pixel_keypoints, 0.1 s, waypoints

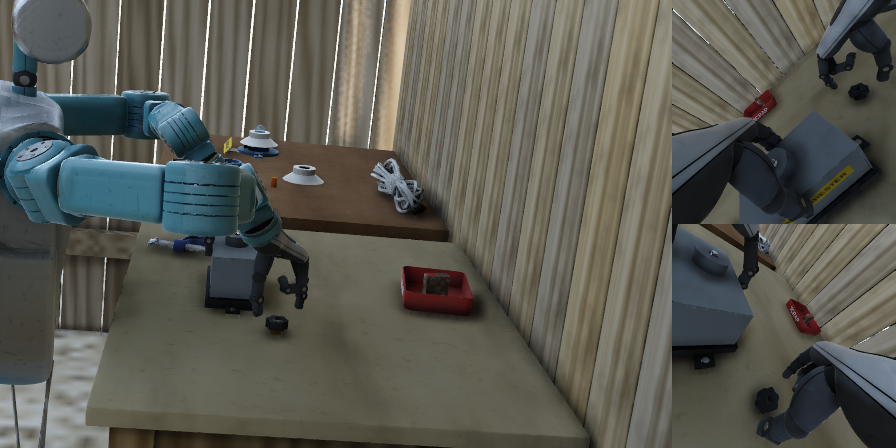R -90 128 1775, -10 96 25, 77 -9 63, 43, tips 15 7 124, 15 87 125, 6 43 74. L -173 46 1939, -11 96 24, -99 -8 -11, 75, tips 16 -2 125, 21 -92 126, 4 -92 125. Camera 1511, 11 -96 -25

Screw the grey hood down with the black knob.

R449509500426621499459614501t500500500i500500500m500500499 L405446501377544502422549501t502465497i499521500m500512499
